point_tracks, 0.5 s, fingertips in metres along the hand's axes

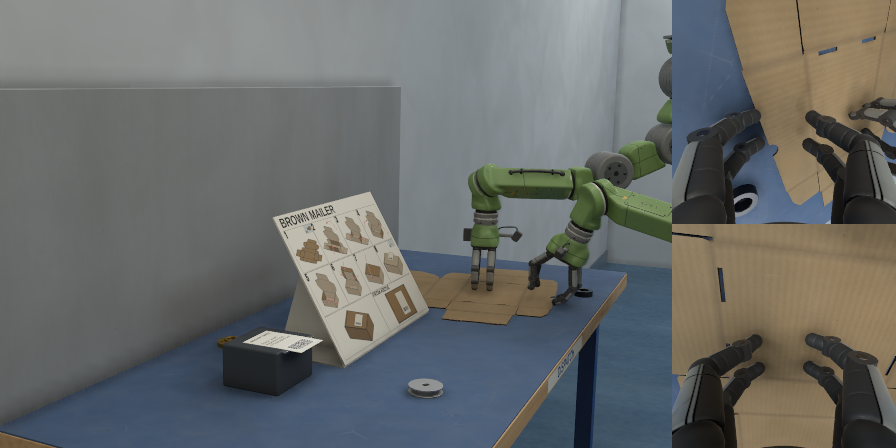R 368 146 2085, -2 99 16, -21 16 -97, 47, tips 18 -31 147, 18 32 147, -18 31 147, -18 -32 147. L 497 157 1961, -36 85 39, -75 -51 42, 49, tips 18 31 146, 18 -34 146, -18 -31 146, -18 31 146. Base. Camera 1350, 0 -99 -17
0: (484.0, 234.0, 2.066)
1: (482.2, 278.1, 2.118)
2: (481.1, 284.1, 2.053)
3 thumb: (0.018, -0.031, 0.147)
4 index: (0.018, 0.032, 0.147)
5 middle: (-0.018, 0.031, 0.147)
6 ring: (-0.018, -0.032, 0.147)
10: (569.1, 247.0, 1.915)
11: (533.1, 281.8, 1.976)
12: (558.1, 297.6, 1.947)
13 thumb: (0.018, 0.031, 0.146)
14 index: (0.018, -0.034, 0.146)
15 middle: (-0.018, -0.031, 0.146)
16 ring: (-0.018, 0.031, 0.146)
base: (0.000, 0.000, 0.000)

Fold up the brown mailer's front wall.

0: (486.1, 242.1, 2.069)
1: (484.9, 286.5, 2.114)
2: (484.2, 291.5, 2.063)
3 thumb: (0.018, -0.030, 0.147)
4 index: (0.018, 0.028, 0.148)
6 ring: (-0.018, -0.025, 0.147)
10: (581.2, 254.9, 1.900)
11: (537.6, 279.4, 1.967)
12: (554.1, 297.2, 1.950)
14 index: (0.018, -0.029, 0.147)
